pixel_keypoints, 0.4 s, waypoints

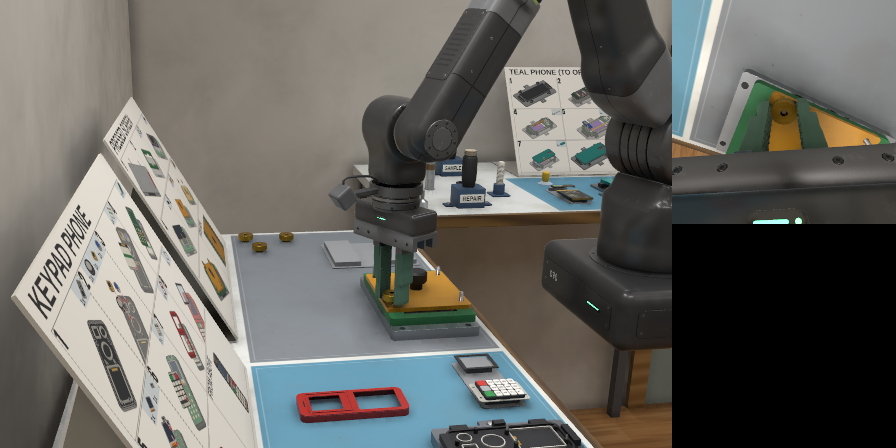R 76 91 1059, -2 96 27, -65 -22 73, 25. Base. Camera 424, 2 -96 -27

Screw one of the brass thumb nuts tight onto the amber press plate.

R558472500570609494540590505 B500500500
